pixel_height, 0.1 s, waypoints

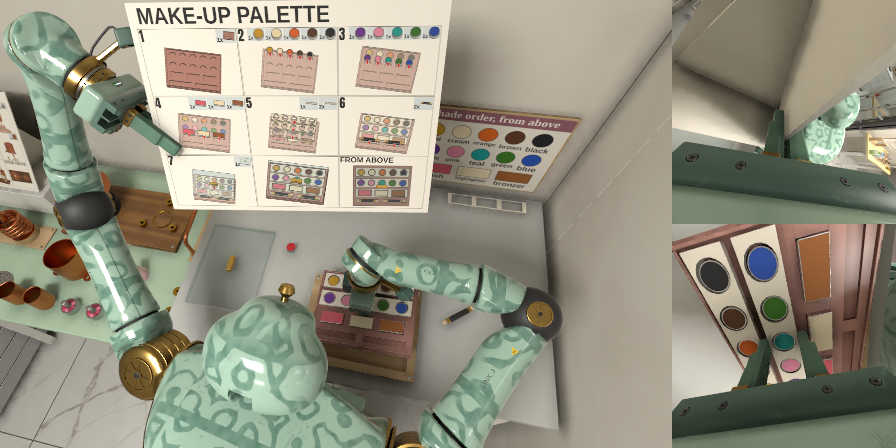R 21 854 308, 0 100 -1, -20 -1 -98, 35. L -273 439 414, 71 60 -37, -3 -49 -87, 3. Base. Camera 935, -4 86 52, 100 5 0

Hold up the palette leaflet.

R359278076500499500485 L171143497501500499497 B500500500
